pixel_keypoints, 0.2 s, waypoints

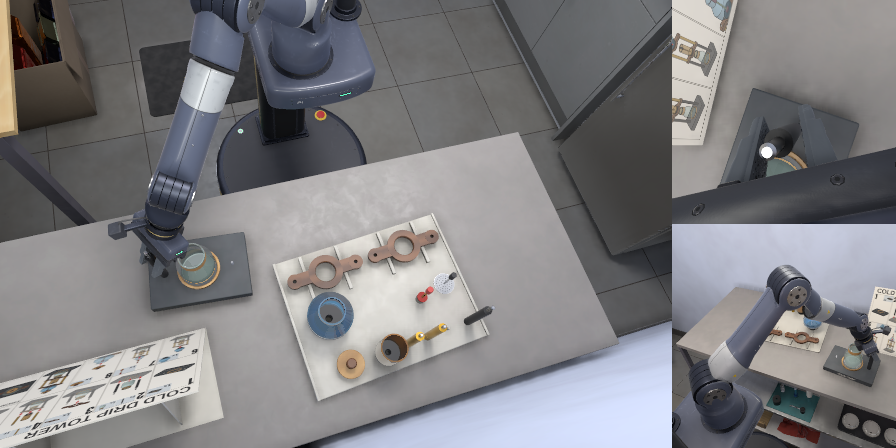R -379 84 993, -41 63 66, -71 -68 20, 29. Base. Camera 1103, 9 -37 -92

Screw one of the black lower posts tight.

R325505498323571500308547500 B500500500
